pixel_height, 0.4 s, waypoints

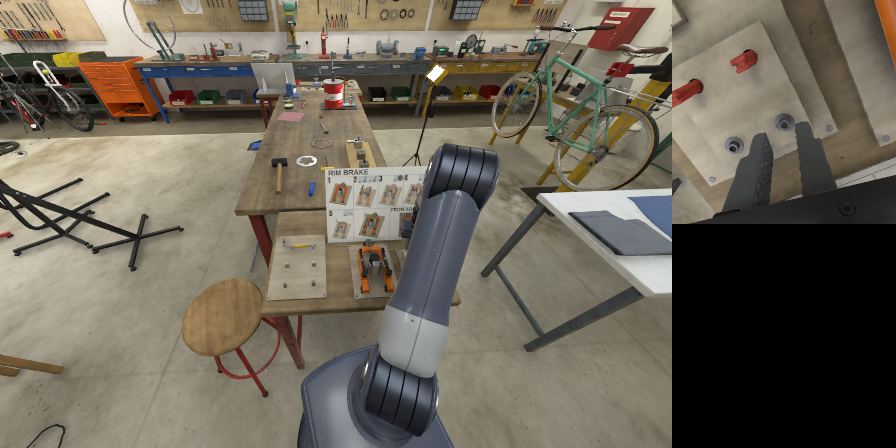R 286 664 535, 0 100 -1, -99 0 11, 21. Camera 726, 0 71 71, 100 0 0

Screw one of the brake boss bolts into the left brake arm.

R409251040501500500499
